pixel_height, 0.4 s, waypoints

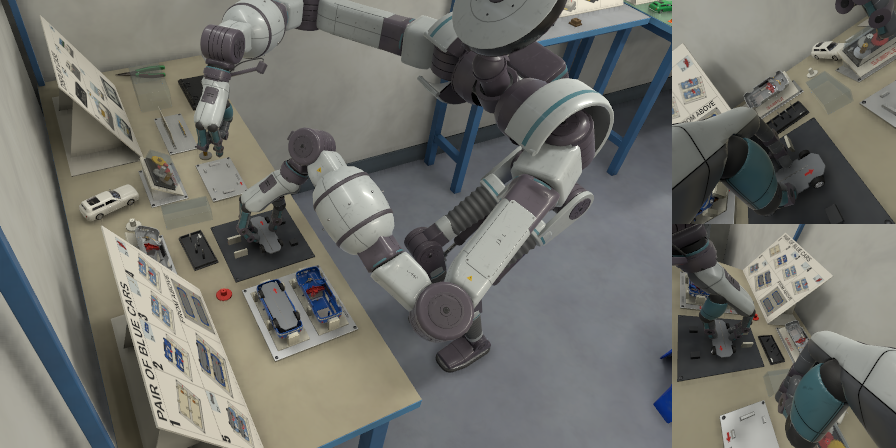R -249 855 1122, 1 100 0, -32 0 -95, 0, tips 30 55 100, 26 60 154, 8 55 93. L -125 953 948, 0 100 0, 89 0 45, 26, tips 21 -33 153, 30 -78 154, 5 -82 155. Base. Camera 998, 4 70 71, 100 -5 0

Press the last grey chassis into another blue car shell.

R217148143t501500501i500499501m500500500 L261220068500500500485t501490498i500505498m500504498 B500500500
